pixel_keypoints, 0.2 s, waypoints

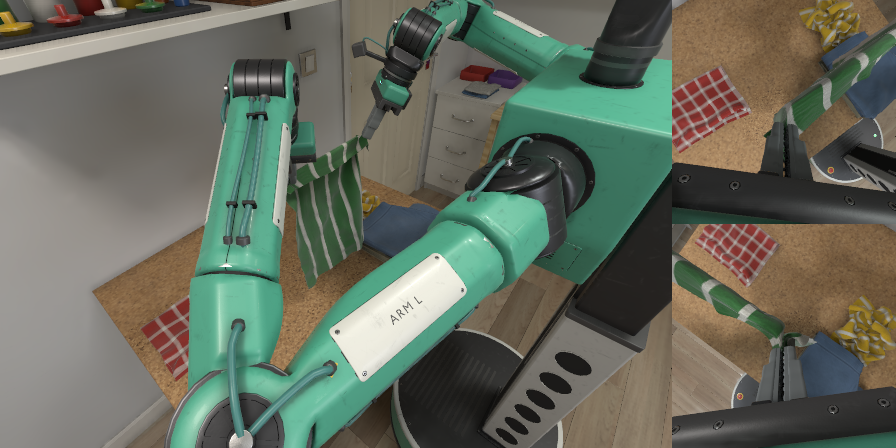R 72 -207 737, -39 71 59, -5 -66 75, 2. L -87 -88 608, 2 40 92, 100 -7 1, 3. Base. Camera 1555, -4 -75 -66

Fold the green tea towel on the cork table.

R556300523531376526530371519 L442385528461442523445444523 B500500500
